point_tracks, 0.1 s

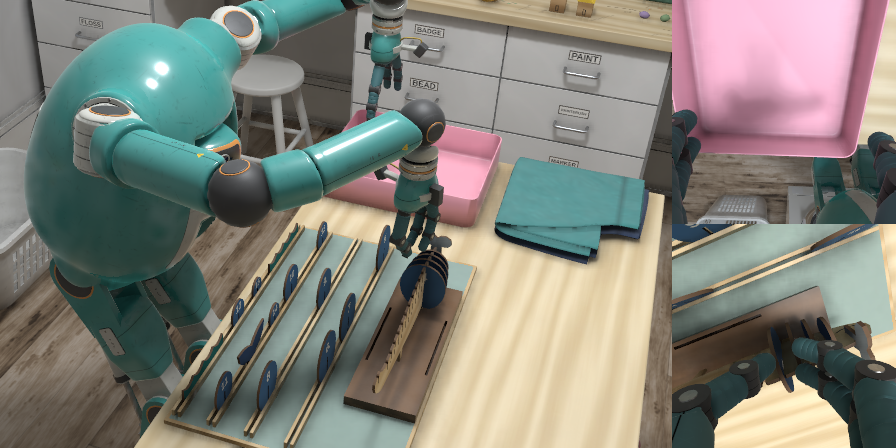R 125 34 1567, -1 80 61, 60 -48 64, 13, tips 0 -15 145, 12 14 147, -12 16 148. L 93 -255 1921, -3 82 57, -34 52 -78, 126, tips 0 75 145, 12 -74 147, -12 -74 147. Base. Camera 1062, 4 -82 -57
0: (415.6, 184.0, 1.494)
1: (405.4, 248.7, 1.556)
2: (416.5, 238.7, 1.578)
3: (0.000, -0.015, 0.145)
4: (0.012, 0.014, 0.147)
5: (-0.012, 0.016, 0.148)
10: (384.9, 41.5, 1.853)
11: (370.1, 112.4, 1.864)
12: (391.6, 82.1, 1.978)
13: (0.000, 0.075, 0.145)
14: (0.012, -0.074, 0.147)
15: (-0.012, -0.074, 0.147)
base: (0.000, 0.000, 0.000)

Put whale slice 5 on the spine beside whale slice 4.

0: (410.2, 174.7, 1.519)
1: (398.6, 238.0, 1.582)
2: (413.6, 231.1, 1.598)
3: (0.000, -0.014, 0.145)
4: (0.012, 0.015, 0.147)
5: (-0.012, 0.015, 0.146)
10: (385.1, 41.5, 1.853)
11: (370.3, 112.4, 1.864)
12: (391.7, 82.1, 1.978)
